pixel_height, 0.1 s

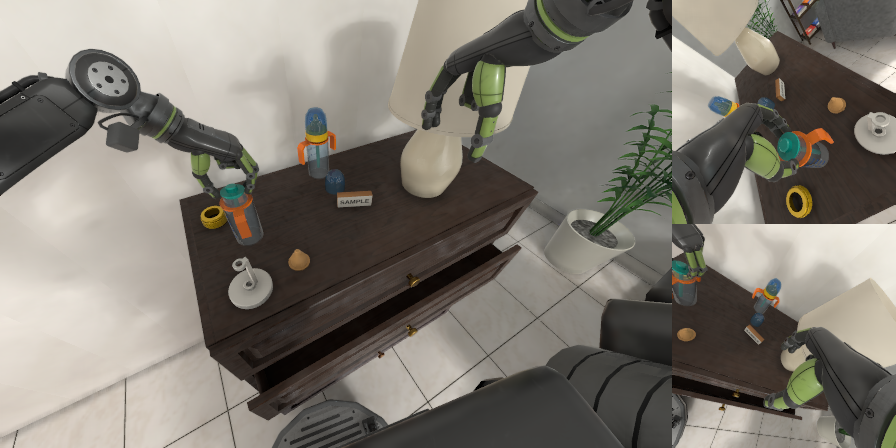R 160 169 327, 0 100 -1, -33 1 95, 80, tips 15 -1 124, 23 92 126, 6 96 125, -10 40 66, -21 39 60. L -203 311 383, -3 100 2, -92 -2 -38, 42, tips 15 -17 124, 24 -74 125, 6 -74 125, -10 -41 61, -22 -40 56. Base. Camera 456, 0 73 68, 100 0 0

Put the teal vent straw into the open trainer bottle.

R425149263500490500480t500512500i500489500m500488500r500500500l501499500 L231188143500500500509t500505500i500494500m500494500r500500500l500500500 B500500500
